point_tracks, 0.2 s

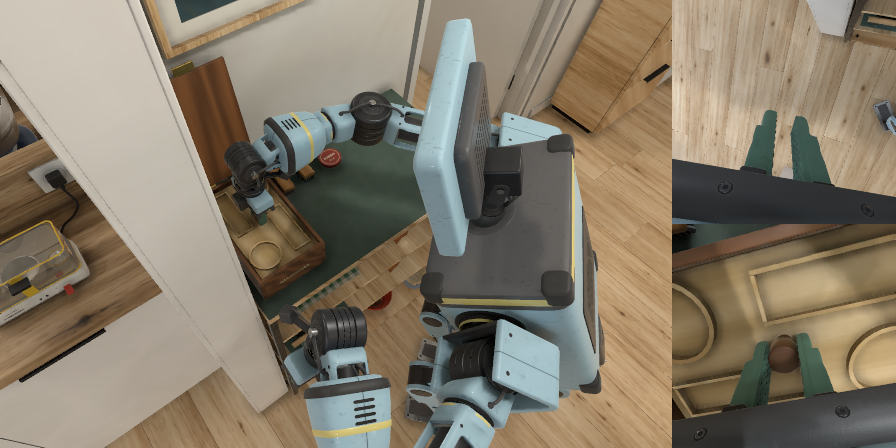R -195 -20 1157, 0 53 85, 60 68 -42, 25. L -62 285 857, -32 59 75, 76 -31 57, 16. Base. Camera 1918, 0 -53 -85
0: (250.5, 186.5, 1.055)
1: (253.0, 209.1, 1.167)
2: (262.5, 221.0, 1.148)
10: (320.5, 351.2, 0.768)
11: (309.2, 371.0, 0.867)
12: (293.9, 380.4, 0.847)
base: (0.000, 0.000, 0.000)

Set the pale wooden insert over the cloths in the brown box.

0: (250.8, 187.8, 1.060)
1: (255.9, 213.4, 1.166)
2: (260.1, 218.8, 1.157)
10: (320.6, 351.2, 0.768)
11: (309.3, 371.0, 0.867)
12: (294.0, 380.4, 0.847)
